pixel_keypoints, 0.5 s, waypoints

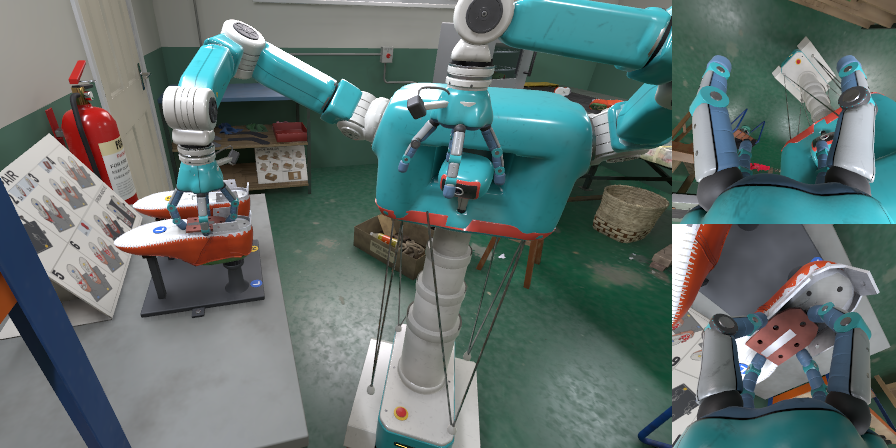R -251 -4 692, -7 86 50, 29 50 -82, 50, tips 0 -32 123, 41 0 123, 0 31 122, -41 0 123. L 179 -82 561, -2 86 51, -96 -16 23, 126, tips 0 73 123, 73 0 123, 0 -73 123, -73 0 123. Base. Camera 535, 2 -86 -51

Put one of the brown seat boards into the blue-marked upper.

R363408500370477517370515481t500485500i511500500m500517501r489500500 L628301500566412500662430500 B500500500
